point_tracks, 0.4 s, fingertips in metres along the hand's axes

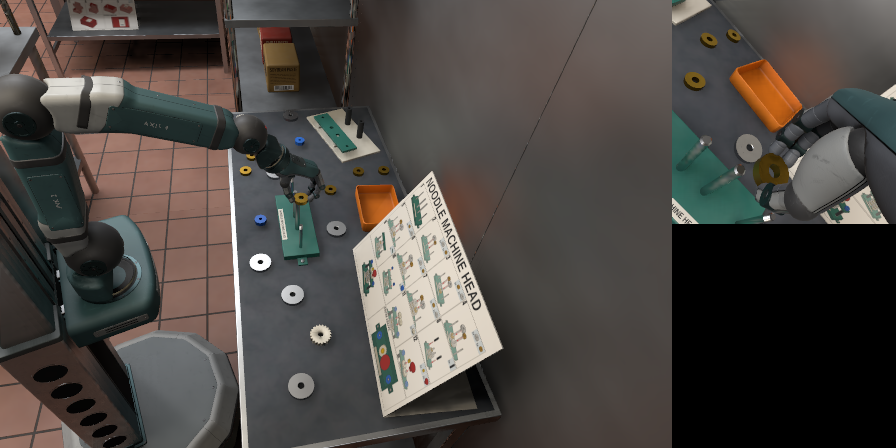R -82 -66 1048, -6 68 73, 94 -21 27, 27, tips 15 25 124, 24 67 125, 6 67 125. Base. Camera 883, 7 -68 -73
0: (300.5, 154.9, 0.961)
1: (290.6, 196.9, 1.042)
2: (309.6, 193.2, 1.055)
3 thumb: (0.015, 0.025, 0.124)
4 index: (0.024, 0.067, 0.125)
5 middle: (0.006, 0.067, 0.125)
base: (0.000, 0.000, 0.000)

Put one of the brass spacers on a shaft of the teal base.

0: (297.0, 153.8, 0.980)
1: (290.3, 194.5, 1.064)
2: (302.9, 191.7, 1.073)
3 thumb: (0.016, 0.040, 0.120)
4 index: (0.023, 0.059, 0.124)
5 middle: (0.006, 0.060, 0.123)
